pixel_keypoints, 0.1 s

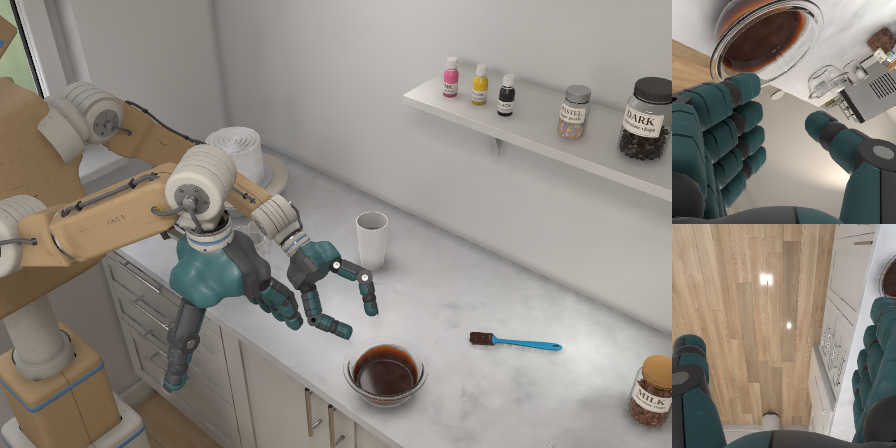R -156 162 1024, 3 80 60, 67 -46 58, 156, tips 0 -96 181, 43 93 184, 14 93 184, -14 93 184, -43 93 184. L 39 190 1455, 63 77 -9, 77 -63 1, 42, tips 0 36 180, 43 -32 183, 14 -32 183, -14 -32 183, -43 -32 183. Camera 1207, -3 -80 -60

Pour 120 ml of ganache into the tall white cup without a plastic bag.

R381572500 L480575497528629503502657512t500500500i500500499m500500499r500500499l500500499
